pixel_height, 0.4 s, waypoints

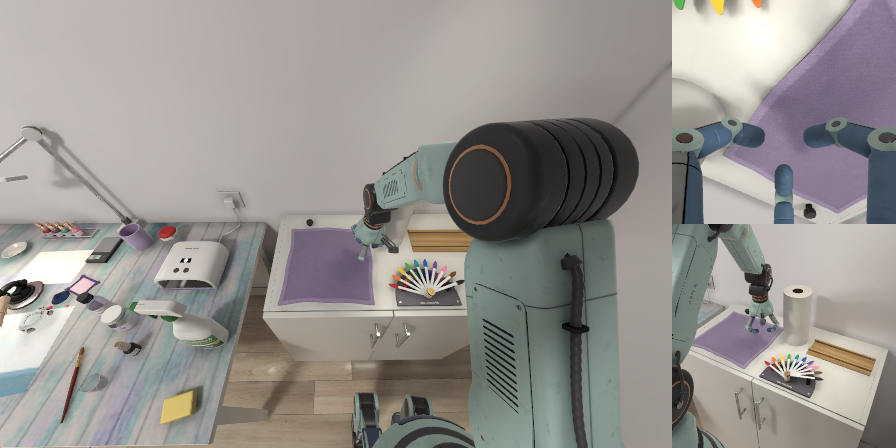R 98 623 426, -5 99 9, -99 -4 -16, 40, tips 0 -28 133, 24 14 132, -24 14 133. Base. Camera 697, 0 76 65, 100 0 0

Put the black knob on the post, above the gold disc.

R326226068507467495500t500500500i500500500m499500500 B500500500
